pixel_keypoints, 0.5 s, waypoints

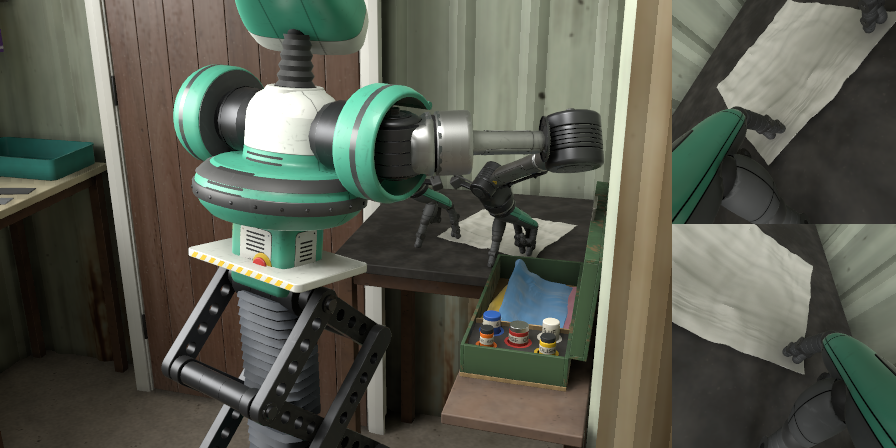R 383 70 1782, 0 95 32, 77 -21 60, 96, tips 15 -12 123, 24 106 124, 6 106 125, -10 40 66, -21 39 59. L 239 32 1900, 1 95 32, -82 19 -54, 96, tips 16 12 123, 24 -105 125, 7 -107 126, -10 -40 66, -21 -39 59. Base. Camera 1487, -3 -94 -34

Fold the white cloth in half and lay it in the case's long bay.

R674470500654556500687539500t500500501i500500500m499495500r500500500l500500500 L601447500580527500617514500t500500501i500498500m499504500r500500500l501500499 B500500500
